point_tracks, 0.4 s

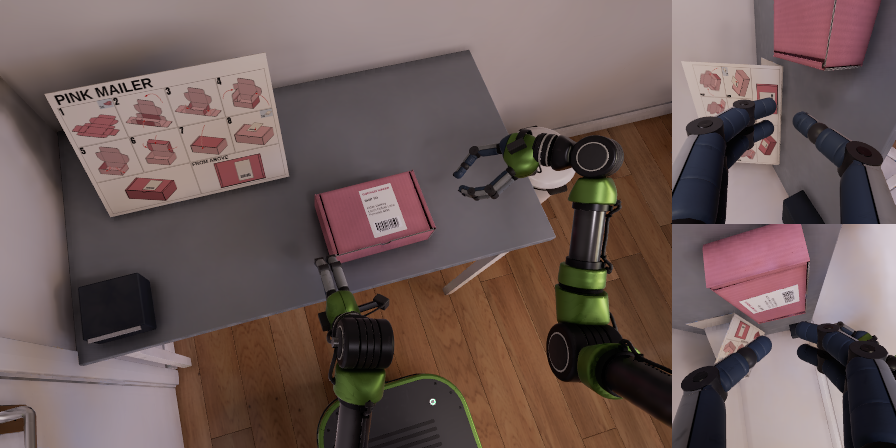R 260 -86 928, -80 41 43, 21 87 -44, 22, tips 0 -20 146, 12 19 147, -12 19 146. L -21 88 888, -29 -63 72, 3 74 67, 16, tips 0 17 145, 12 -16 147, -12 -16 146. Base. Camera 1770, 5 -35 -94
0: (522.0, 151.8, 0.876)
1: (460.4, 171.6, 0.937)
2: (467.3, 188.9, 0.918)
3: (0.000, -0.020, 0.146)
4: (0.012, 0.019, 0.147)
5: (-0.012, 0.019, 0.146)
10: (343.0, 316.7, 0.802)
11: (324.7, 274.5, 0.900)
12: (323.8, 262.0, 0.876)
13: (0.000, 0.017, 0.145)
14: (0.012, -0.016, 0.147)
15: (-0.012, -0.016, 0.146)
base: (0.000, 0.000, 0.000)

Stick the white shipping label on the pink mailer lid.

done
